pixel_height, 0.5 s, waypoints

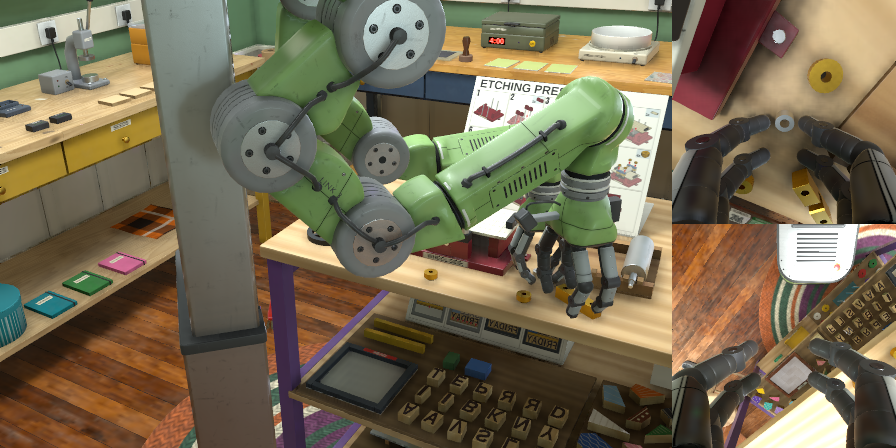R 300 531 861, 0 100 0, -24 0 97, 48, tips 18 -32 146, 18 32 147, -18 32 146, -18 -32 147. L 357 697 1208, 0 99 -10, 100 0 3, 26, tips 19 21 147, 18 -21 147, -18 -21 147, -18 21 147. Base. Camera 715, -2 43 90, 100 4 0

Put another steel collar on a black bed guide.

R571292184500500500501t500499500i500500500m500500500r500500500 L540272016500500500474t500482495i500523493m500523493r500477493 B500500500
